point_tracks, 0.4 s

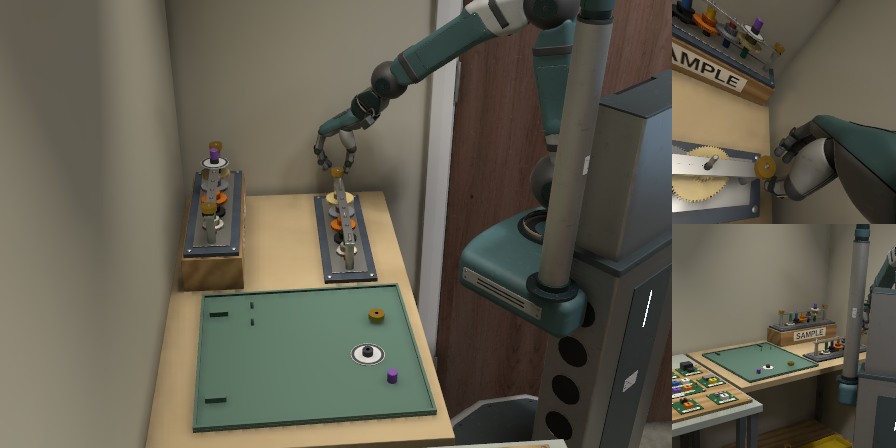R 0 -128 1745, 0 87 49, -89 -23 40, 31, tips 15 23 125, 24 69 125, 7 69 125. Base. Camera 1641, 0 -87 -49
0: (335.2, 112.4, 1.686)
1: (345.5, 166.6, 1.735)
2: (324.9, 161.9, 1.756)
3: (0.015, 0.023, 0.125)
4: (0.024, 0.069, 0.125)
5: (0.007, 0.069, 0.125)
base: (0.000, 0.000, 0.000)

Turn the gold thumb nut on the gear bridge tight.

0: (329.6, 114.8, 1.676)
1: (338.2, 168.4, 1.728)
2: (321.7, 165.0, 1.743)
3: (0.015, 0.025, 0.124)
base: (0.000, 0.000, -0.001)
